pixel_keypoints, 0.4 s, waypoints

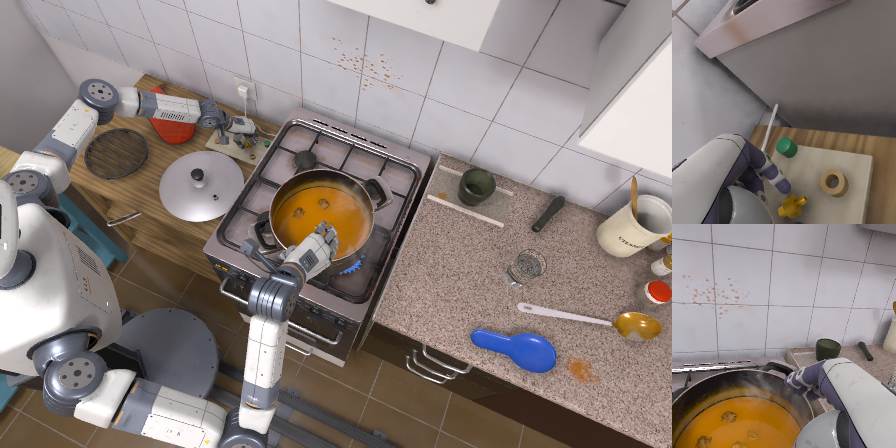R -72 39 983, -18 -14 97, 82 -57 7, 96, tips 15 -12 123, 21 106 124, 4 106 125, -13 107 122, -28 104 102. L -323 -294 1585, -5 44 90, -91 35 -22, 17, tips 15 -25 124, 16 -69 126, 6 -44 68, -10 -42 59, -22 -40 54. Base. Camera 1326, 5 -45 -89

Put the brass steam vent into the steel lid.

R474539500447545500488501501t500500500i500500500m500500500r500500500 L408349499408381501416378499t500500500i500499500m500501506r500501505l501501504 B500500500
